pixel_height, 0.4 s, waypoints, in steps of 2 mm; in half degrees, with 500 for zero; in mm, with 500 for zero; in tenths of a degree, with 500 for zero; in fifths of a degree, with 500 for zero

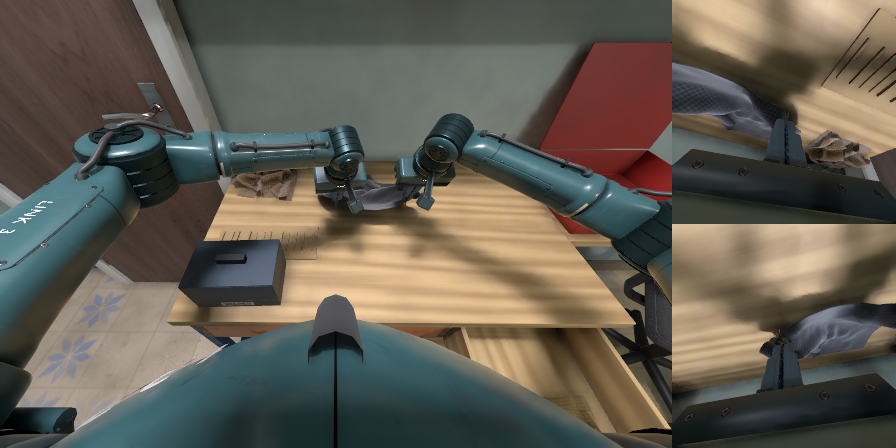R 184 392 454, -1 91 42, -100 -1 -1, 3. L 2 416 465, -6 90 43, -99 0 -14, 2. Base. Head 0 49. Camera 1297, 0 75 66, 100 0 0

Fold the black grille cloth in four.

R426185477500500500497 L336186471499513500498 B500500500 E504497
